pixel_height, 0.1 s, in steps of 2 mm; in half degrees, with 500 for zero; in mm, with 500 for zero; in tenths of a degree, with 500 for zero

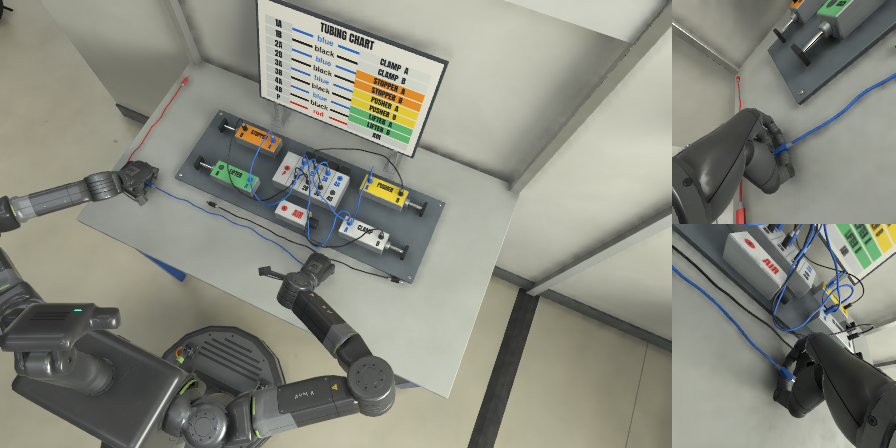R -50 1278 335, 8 100 -3, 43 -1 90, 2, tips 18 34 106, 18 58 107, 7 43 68, -10 41 60, -21 40 54. L -577 1278 619, -8 100 4, -41 1 -91, 2, tips 18 -34 106, 19 -58 107, 7 -43 66, -9 -40 59, -21 -41 53. Base. Camera 2094, 0 93 36, 100 0 0

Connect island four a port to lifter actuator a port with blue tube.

R316273407499500499498t500503499i501496499m500500498r500500499l500500499 L149185407500500502498t501498499i501504499m500499499r499499499l500499498 B500500500
